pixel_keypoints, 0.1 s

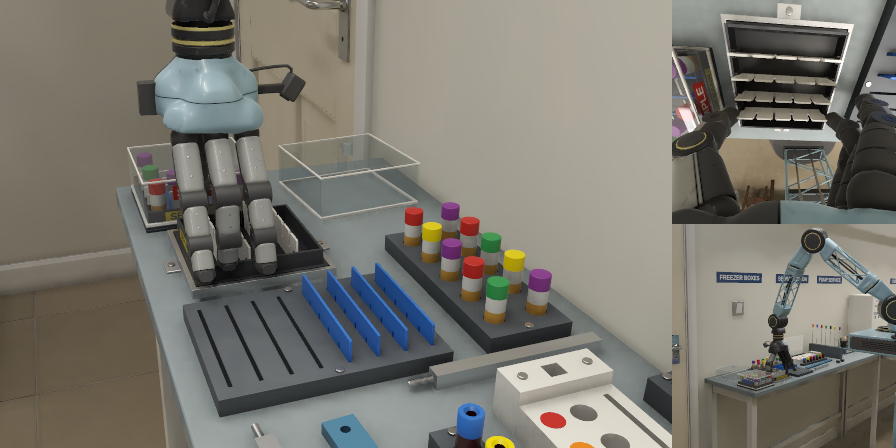R -130 -3 798, -2 92 39, 36 37 -86, 120, tips 0 -74 176, 30 100 174, 0 69 178, -30 105 172. Camera 370, 1 -91 -41

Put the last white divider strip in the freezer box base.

R371328500362460502392535497t500500500i500500500m500501500r500500500
